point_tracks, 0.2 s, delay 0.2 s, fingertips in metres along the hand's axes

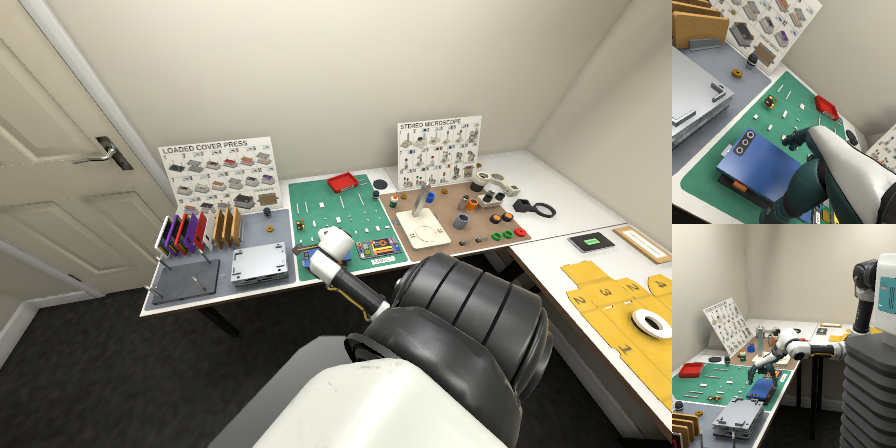R -35 97 786, 0 64 77, -21 -75 62, 93, tips 15 -7 124, 24 101 126, 6 101 125, -10 40 66, -21 39 60. Base. Head -47 49. Camera 1505, 1 -65 -76
0: (323.9, 229.6, 0.693)
1: (328.2, 264.6, 0.751)
2: (322.4, 237.8, 0.821)
3 thumb: (0.015, -0.007, 0.124)
4 index: (0.024, 0.101, 0.126)
5 middle: (0.006, 0.101, 0.125)
6 ring: (-0.010, 0.040, 0.066)
7 little: (-0.021, 0.039, 0.060)
base: (0.000, 0.000, 0.000)
head: (-0.812, 0.850)

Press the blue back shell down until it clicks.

0: (328.4, 242.6, 0.665)
1: (328.8, 277.3, 0.725)
2: (322.8, 247.8, 0.792)
5 middle: (0.006, 0.102, 0.125)
